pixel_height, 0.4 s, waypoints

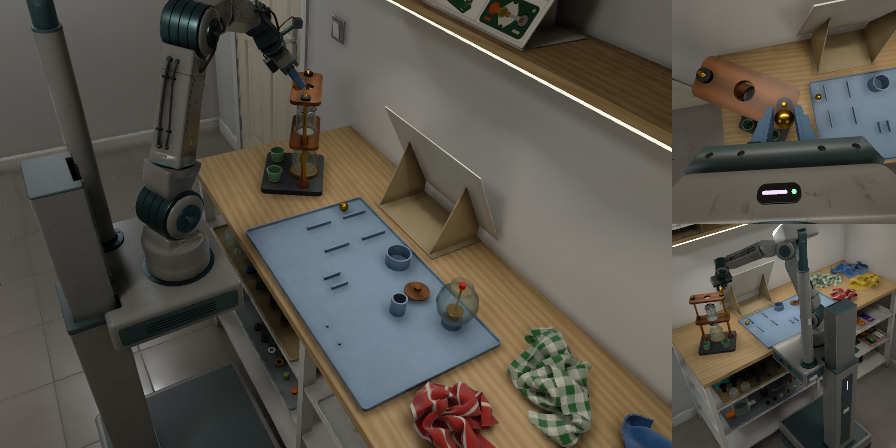R -64 640 1424, 51 83 24, 42 0 -91, 28. Base. Camera 1024, 4 63 78, 100 -7 0

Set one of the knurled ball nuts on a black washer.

R306085366500501500495 B500500500
